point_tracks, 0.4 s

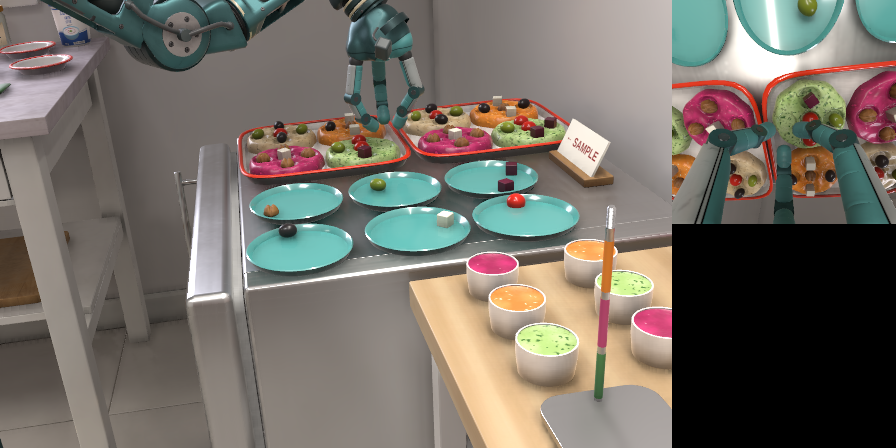R 72 -155 1134, 11 91 40, -88 -11 47, 24, tips 0 -20 152, 18 10 152, -17 10 152. Base. Camera 1235, -8 -91 -41
0: (376.8, 34.9, 1.086)
1: (397.6, 117.9, 1.124)
2: (370.3, 116.7, 1.145)
3: (0.000, -0.020, 0.152)
4: (0.018, 0.010, 0.152)
5: (-0.017, 0.010, 0.152)
base: (0.000, 0.000, 0.000)

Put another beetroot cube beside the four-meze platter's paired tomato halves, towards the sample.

0: (433.2, 38.1, 1.029)
1: (460.4, 121.7, 1.072)
2: (428.4, 125.1, 1.084)
3: (0.000, -0.020, 0.153)
4: (0.017, 0.011, 0.152)
